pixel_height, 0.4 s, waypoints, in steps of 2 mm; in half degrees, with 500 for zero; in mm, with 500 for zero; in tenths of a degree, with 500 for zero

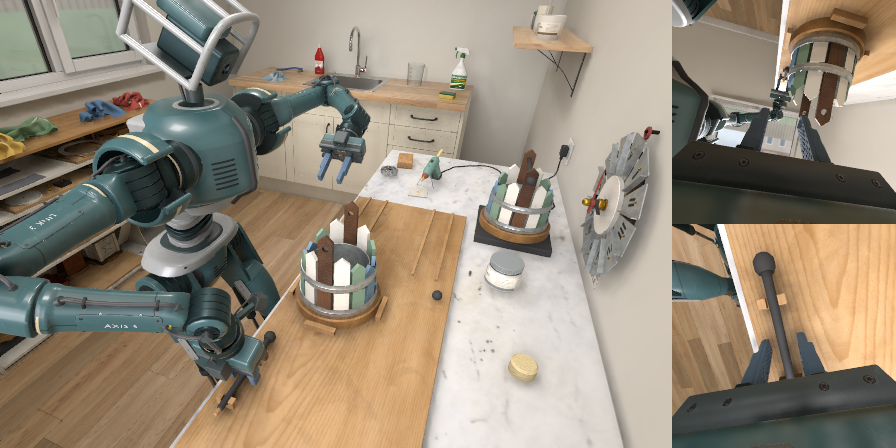R -160 609 456, 9 97 24, 93 0 -36, 35. L -7 399 871, -32 47 -82, 93 1 -36, 40. Base. Camera 1501, 1 53 85, 100 -2 0

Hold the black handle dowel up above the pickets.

R243372446500500500465 L330175551
